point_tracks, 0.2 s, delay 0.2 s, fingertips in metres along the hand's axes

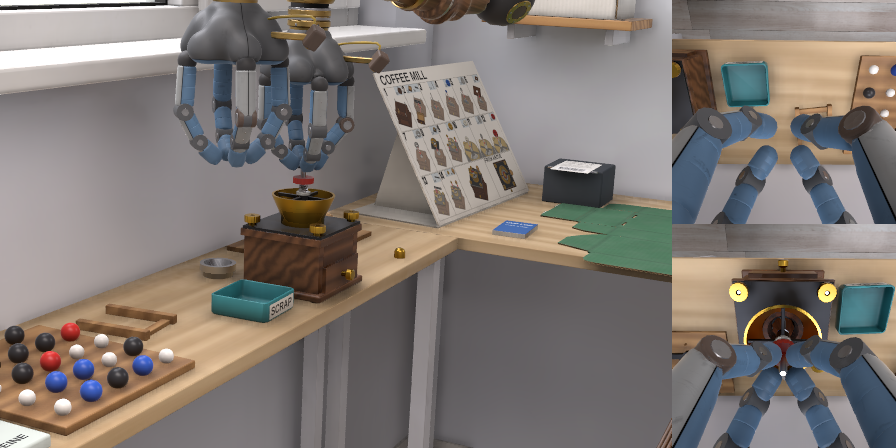R -45 -93 1578, -4 97 23, -95 3 -32, 13, tips 0 -17 178, 16 0 178, 0 16 178, -17 0 178. L -128 -92 1381, -4 97 22, 32 22 -92, 25, tips 0 22 179, 22 0 179, 0 -22 179, -22 0 179. Camera 461, 4 -97 -23
0: (306.3, 71.5, 1.551)
1: (314.5, 156.8, 1.584)
2: (291.9, 157.1, 1.573)
3 thumb: (0.000, -0.017, 0.178)
4 index: (0.016, 0.000, 0.178)
5 middle: (0.000, 0.016, 0.178)
6 ring: (-0.017, 0.000, 0.178)
10: (233.4, 50.5, 1.354)
11: (235.8, 151.7, 1.360)
12: (227.2, 145.7, 1.402)
13 thumb: (0.000, 0.022, 0.179)
14 index: (0.022, 0.000, 0.179)
15 middle: (0.000, -0.022, 0.179)
16 ring: (-0.022, 0.000, 0.179)

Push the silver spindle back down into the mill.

0: (306.0, 69.8, 1.550)
1: (312.7, 155.2, 1.582)
2: (293.1, 155.5, 1.573)
3 thumb: (0.000, -0.014, 0.178)
4 index: (0.013, 0.000, 0.178)
5 middle: (0.000, 0.013, 0.179)
6 ring: (-0.013, 0.000, 0.179)
10: (233.4, 50.7, 1.354)
11: (235.8, 151.8, 1.360)
12: (227.2, 145.9, 1.402)
15 middle: (0.000, -0.023, 0.179)
16 ring: (-0.023, 0.000, 0.179)
